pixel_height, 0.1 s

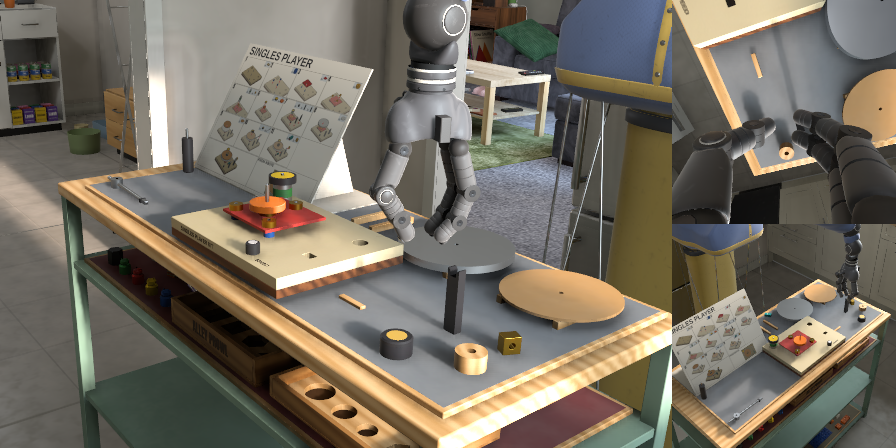R 121 350 995, 0 100 0, 95 0 31, 22, tips 0 -23 176, 15 21 178, -15 22 178. Base. Camera 500, 1 33 94, 100 -3 0

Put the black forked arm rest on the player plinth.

R440226152500481500501t500500500i500500500m500500500 B500500500
